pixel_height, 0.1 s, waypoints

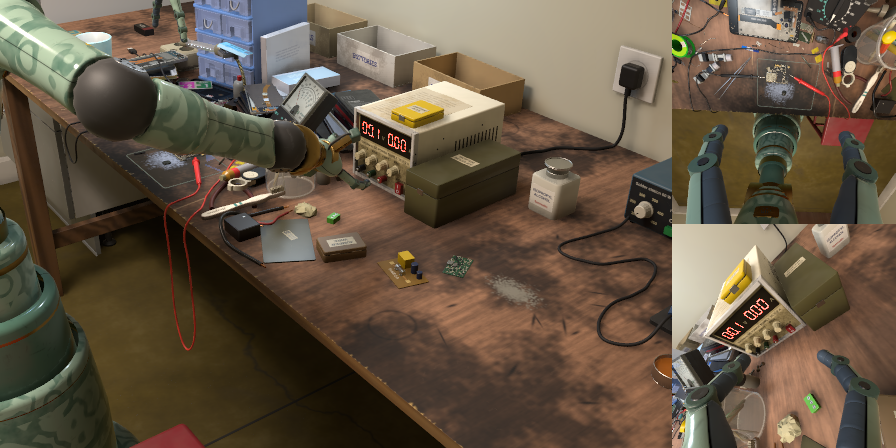R 37 521 1090, 60 46 66, 38 57 -73, 52, tips 0 -32 96, 0 31 97. L -264 391 1313, -3 100 -2, 60 0 -80, 83, tips 0 50 96, 0 -49 97. Camera 625, 1 50 87, 100 -1 0

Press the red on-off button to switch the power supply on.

done
